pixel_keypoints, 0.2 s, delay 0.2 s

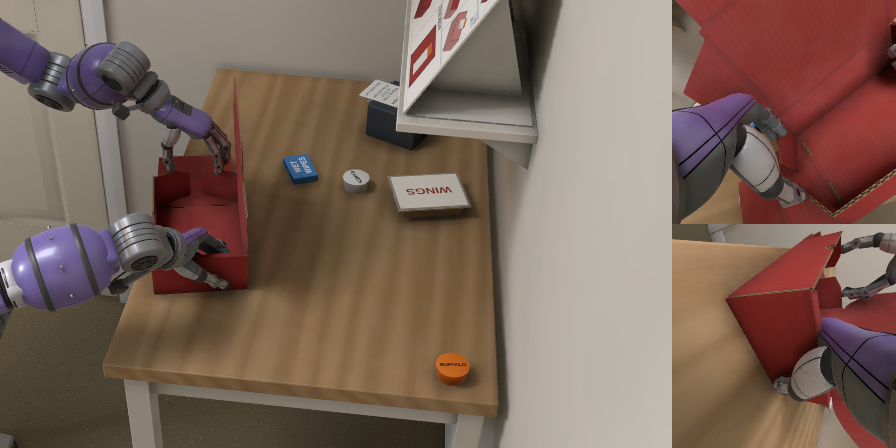R -189 96 1606, 65 60 47, -10 -54 83, 5, tips 16 45 123, 20 64 124, 4 65 124, -13 63 122. L -258 -105 1758, -1 78 63, -100 0 -2, 71, tips 14 -6 125, 21 -91 126, 4 -93 125, -12 -94 122. Base. Camera 1892, 4 -78 -63

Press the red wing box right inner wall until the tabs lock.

R332534505386598506386588503t502517492i500493498m500498499r500497499 L354340497332423497385424498t501504500i500499499m500501501r500500500 B500500500
